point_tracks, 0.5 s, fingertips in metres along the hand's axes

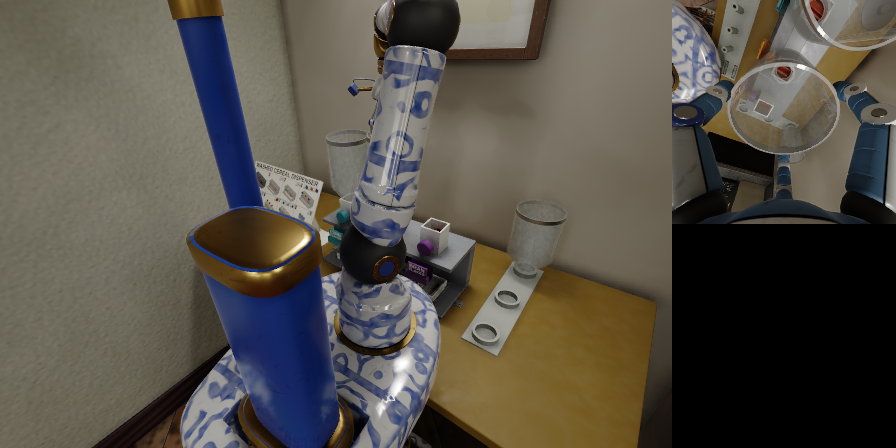R 139 -228 856, 8 85 52, 67 -43 60, 115, tips 0 -67 147, 56 32 147, -56 32 147. Base. Camera 716, -8 -85 -52
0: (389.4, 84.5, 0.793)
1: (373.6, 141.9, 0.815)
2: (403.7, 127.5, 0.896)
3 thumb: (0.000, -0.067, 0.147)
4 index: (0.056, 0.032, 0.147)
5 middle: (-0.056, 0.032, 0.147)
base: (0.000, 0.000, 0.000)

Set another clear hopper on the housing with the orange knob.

0: (389.4, 93.6, 0.804)
1: (375.5, 149.1, 0.831)
2: (402.0, 135.9, 0.903)
3 thumb: (0.000, -0.053, 0.148)
4 index: (0.037, 0.022, 0.147)
5 middle: (-0.037, 0.022, 0.148)
